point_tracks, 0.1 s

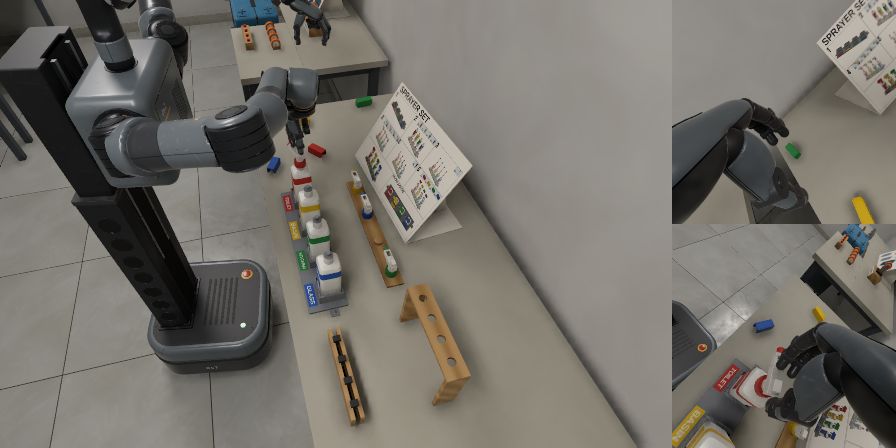R -106 -220 1140, 9 80 59, -30 -54 78, 37, tips 17 20 124, 26 73 124, 6 73 124, -13 40 66. L -82 -610 1354, 0 65 76, -100 5 -5, 68, tips 17 -4 124, 27 -89 125, 6 -89 125, -13 -41 66. Base. Camera 1720, 0 -65 -76
0: (290.7, 102.4, 1.069)
1: (299.5, 148.4, 1.118)
2: (294.9, 140.4, 1.162)
3: (0.017, 0.020, 0.124)
4: (0.026, 0.073, 0.124)
5: (0.006, 0.073, 0.124)
6: (-0.013, 0.040, 0.066)
10: (308.7, 0.7, 1.262)
11: (297.0, 39.6, 1.351)
12: (323.6, 38.8, 1.356)
13: (0.017, -0.004, 0.124)
14: (0.027, -0.089, 0.125)
15: (0.006, -0.089, 0.125)
16: (-0.013, -0.041, 0.066)
base: (0.000, 0.000, 0.000)

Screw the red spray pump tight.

0: (286.2, 103.8, 1.066)
1: (303.3, 146.9, 1.122)
2: (290.9, 141.9, 1.159)
14: (0.028, -0.089, 0.125)
